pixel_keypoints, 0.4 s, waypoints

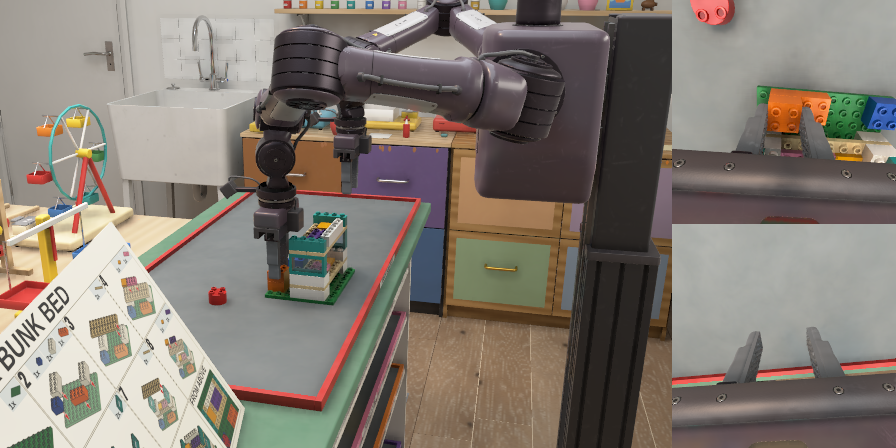R 31 -86 1565, 0 95 32, 26 -31 91, 44. L -104 79 1267, 0 95 32, 26 -31 91, 30. Base. Camera 530, 0 -95 -32

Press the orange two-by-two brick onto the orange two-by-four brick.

R513362500 L440471500448557504436575497 B500500500
